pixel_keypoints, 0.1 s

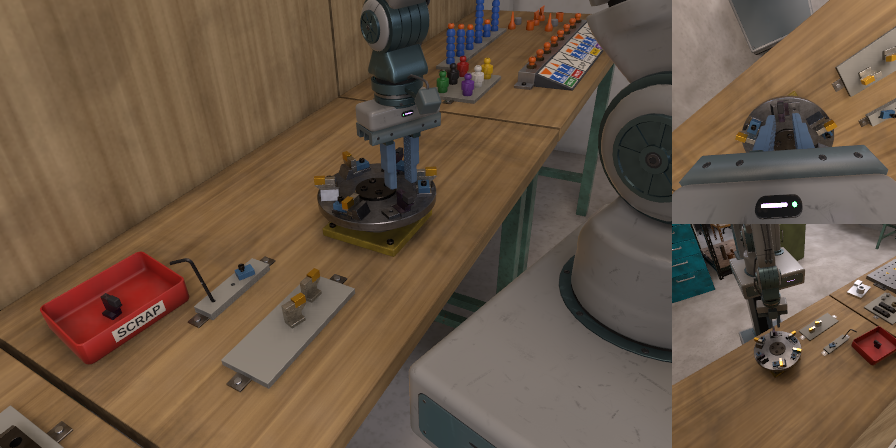R 97 -71 804, 10 84 54, -90 31 -31, 24. Base. Camera 525, -10 -83 -55

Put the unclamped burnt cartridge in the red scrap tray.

R560318505576425504552438504 B500500500
